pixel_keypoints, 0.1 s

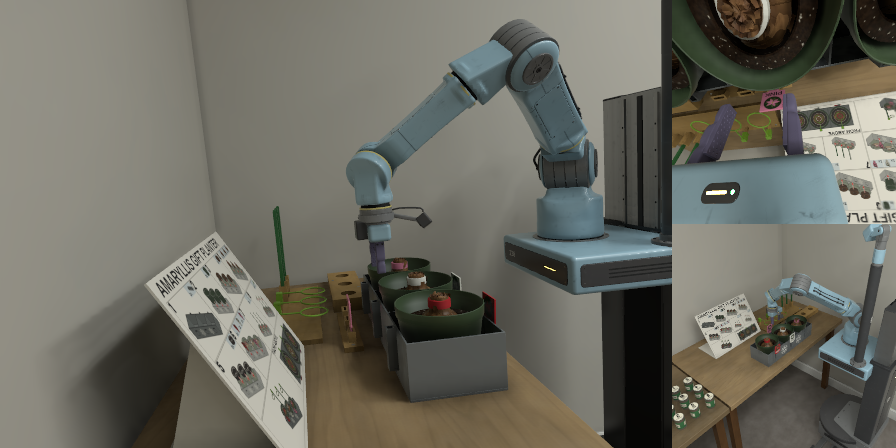R 88 84 885, 10 99 12, 9 11 -99, 58. Base. Camera 369, -9 -99 -12

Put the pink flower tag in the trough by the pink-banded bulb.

R517482503520566502525578502 B500500500
